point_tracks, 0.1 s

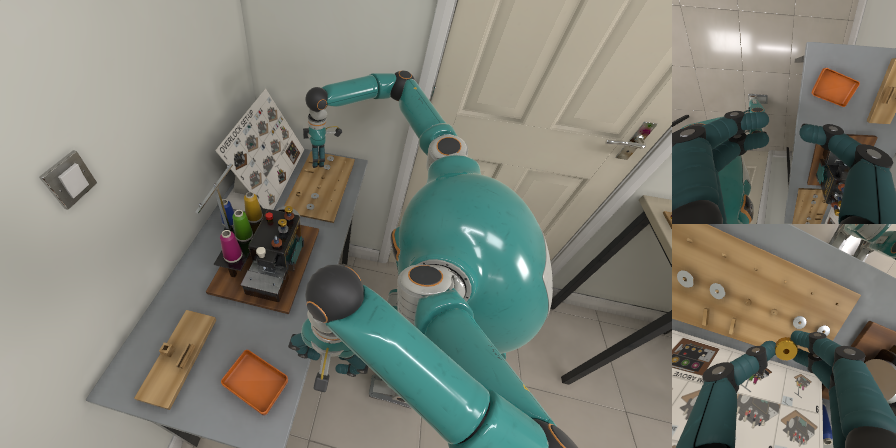R -68 -226 1210, -5 66 75, 18 74 -65, 15, tips 0 -16 145, 12 16 146, -12 16 147. L -13 241 594, -5 66 75, -97 -20 11, 30, tips 0 24 129, 12 -23 131, -12 -23 131. Base. Camera 918, 4 -66 -75
0: (316.1, 130.9, 1.120)
1: (315.3, 157.0, 1.221)
2: (316.6, 162.9, 1.198)
3: (0.000, -0.016, 0.145)
4: (0.012, 0.016, 0.146)
5: (-0.012, 0.016, 0.147)
10: (330.1, 331.1, 0.504)
11: (314.0, 356.1, 0.597)
12: (341.4, 363.0, 0.592)
13: (0.000, 0.024, 0.129)
14: (0.012, -0.023, 0.131)
15: (-0.012, -0.023, 0.131)
base: (0.000, 0.000, 0.000)

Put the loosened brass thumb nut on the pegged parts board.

0: (319.2, 134.4, 1.171)
1: (319.2, 160.1, 1.268)
2: (318.5, 163.6, 1.254)
3: (0.000, 0.001, 0.138)
4: (0.012, 0.004, 0.142)
5: (-0.012, 0.003, 0.142)
10: (330.1, 331.0, 0.504)
11: (314.0, 356.1, 0.597)
12: (341.4, 363.0, 0.592)
14: (0.012, -0.022, 0.131)
15: (-0.012, -0.022, 0.131)
